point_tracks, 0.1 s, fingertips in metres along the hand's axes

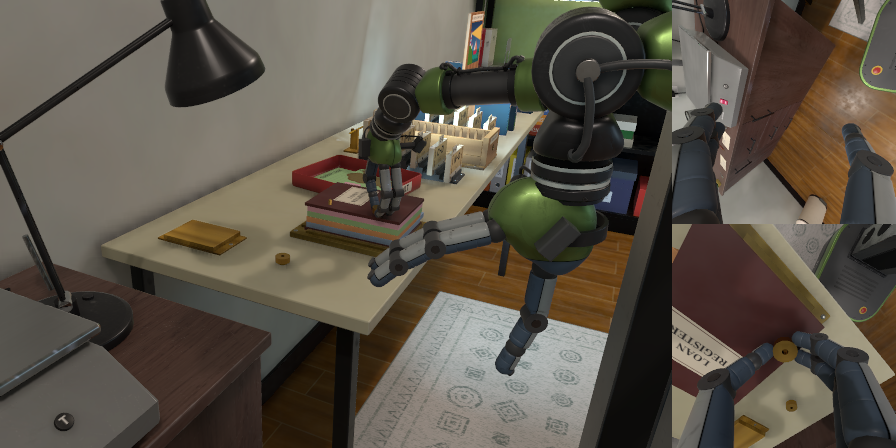R 83 -35 1112, -2 92 38, 40 36 -84, 20, tips 0 -19 145, 12 17 146, -12 18 147. L 100 80 520, -61 70 36, 78 59 18, 126, tips 0 75 145, 12 -74 147, -12 -74 147. Base. Camera 1286, 3 -92 -39
0: (381.7, 143.0, 1.066)
1: (374.1, 201.1, 1.129)
2: (383.7, 208.0, 1.095)
3 thumb: (0.000, -0.019, 0.145)
4 index: (0.012, 0.017, 0.146)
5 middle: (-0.012, 0.018, 0.147)
10: (547.8, 217.8, 0.477)
11: (507.4, 358.0, 0.533)
12: (384.4, 265.6, 0.507)
13 thumb: (0.000, 0.075, 0.145)
14 index: (0.012, -0.074, 0.147)
15 middle: (-0.012, -0.074, 0.147)
base: (0.000, 0.000, 0.000)

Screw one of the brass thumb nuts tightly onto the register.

0: (381.9, 143.1, 1.066)
1: (375.1, 202.7, 1.121)
2: (381.9, 206.5, 1.103)
3 thumb: (0.000, -0.008, 0.140)
4 index: (0.012, 0.009, 0.143)
5 middle: (-0.012, 0.010, 0.144)
10: (547.3, 217.7, 0.477)
11: (507.1, 358.0, 0.533)
12: (384.0, 265.6, 0.507)
